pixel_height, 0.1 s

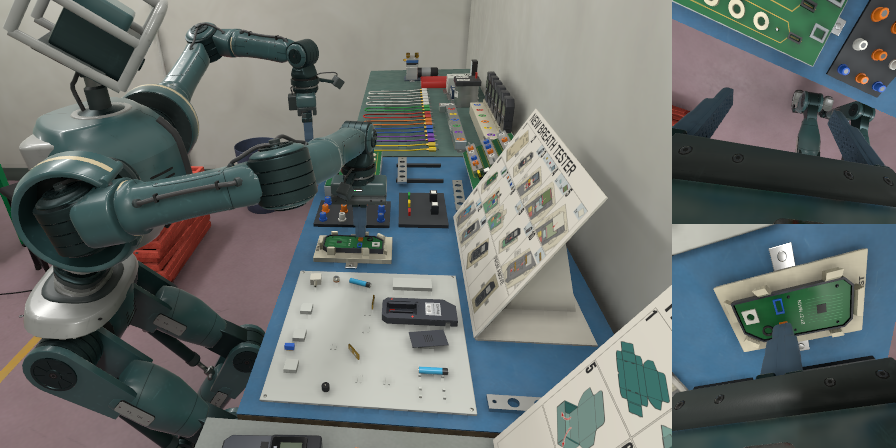R 29 526 909, 1 100 0, -99 1 12, 0. L -88 420 1220, 0 100 0, 6 0 -100, 110. Base. Camera 567, -2 49 87, 100 5 0

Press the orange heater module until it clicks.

R359231039499500501501 L309136146500500500500 B500500500
